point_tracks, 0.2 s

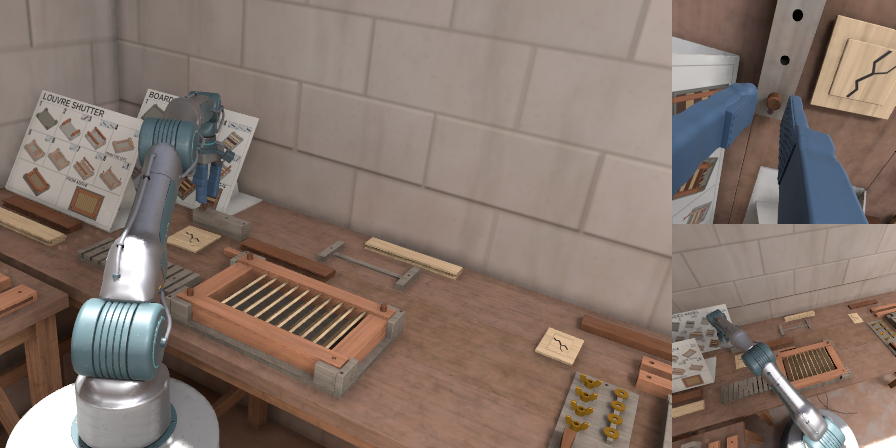R -357 -71 1701, -10 90 41, -50 31 -81, 24. Base. Camera 761, 10 -90 -42
0: (202.4, 154.0, 1.651)
1: (207.2, 194.3, 1.718)
2: (196.1, 198.9, 1.683)
base: (0.000, 0.000, 0.000)

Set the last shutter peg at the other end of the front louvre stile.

0: (202.6, 159.9, 1.658)
1: (207.3, 199.8, 1.726)
2: (196.2, 204.5, 1.690)
